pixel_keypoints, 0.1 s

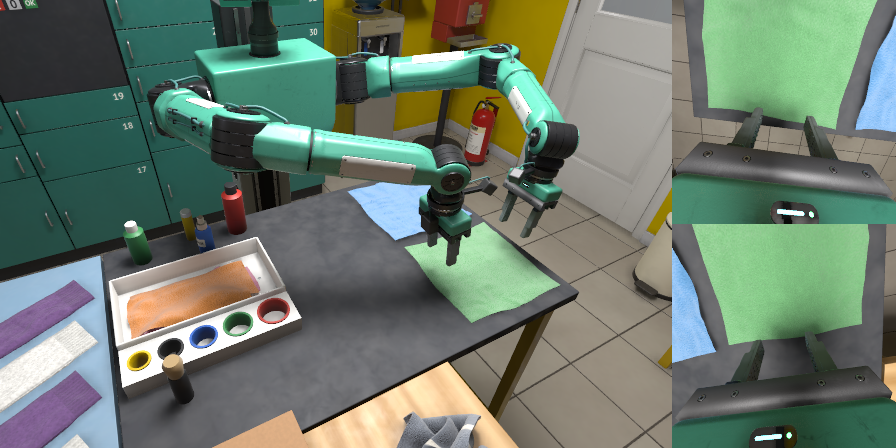R 226 56 885, 12 75 66, 42 56 -71, 57. L 414 1 954, -14 83 55, -43 -55 72, 57. Base. Camera 667, 1 -79 -61

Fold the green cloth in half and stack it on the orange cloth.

R606477507 L696435507 B500500500
